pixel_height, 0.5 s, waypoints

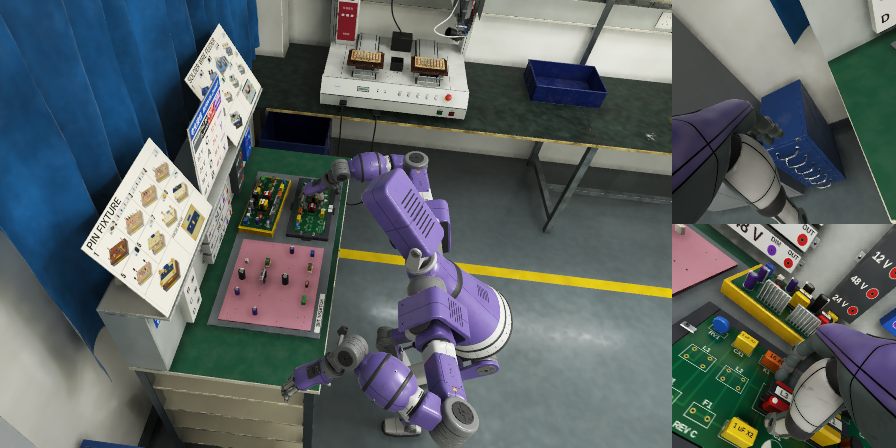R -19 1426 1411, -1 100 -1, -100 -1 10, 37, tips 15 21 124, 23 72 125, 6 72 125, -10 41 58. L -7 1283 572, 0 100 0, 98 0 19, 96, tips 15 12 123, 21 -106 124, 4 -106 125, -13 -107 122. Base. Camera 1480, 4 73 68, 100 -6 0

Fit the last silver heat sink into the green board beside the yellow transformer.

R309203076500500500501t500500500i500500500m500500500r500499508 B500500500
